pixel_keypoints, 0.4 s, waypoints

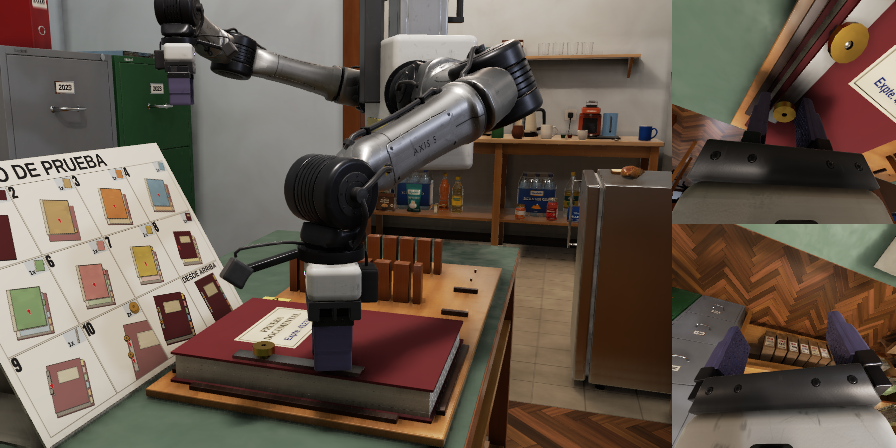R -306 -249 1282, 0 98 20, 15 20 -97, 94. L -5 136 690, 0 98 19, -8 -19 98, 32. Base. Camera 340, 0 -98 -20

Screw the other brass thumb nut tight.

R344219500 L494524500491682478498691525 B500500500
